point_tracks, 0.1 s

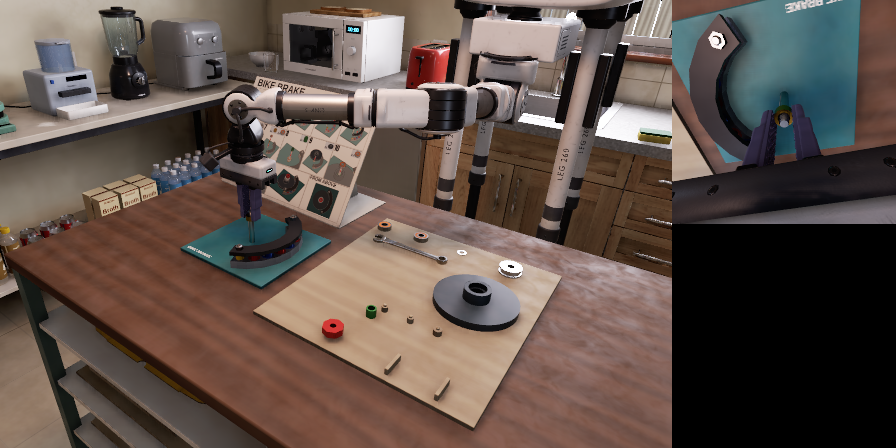R -177 -24 1016, -2 88 47, -83 -27 48, 18. Base. Camera 536, 2 -89 -46
0: (246.0, 156.7, 0.960)
1: (256.6, 214.1, 1.007)
2: (242.7, 209.2, 1.025)
base: (0.000, 0.000, 0.000)

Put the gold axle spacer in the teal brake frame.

0: (246.5, 163.9, 0.967)
1: (253.6, 219.4, 1.018)
2: (246.4, 216.8, 1.028)
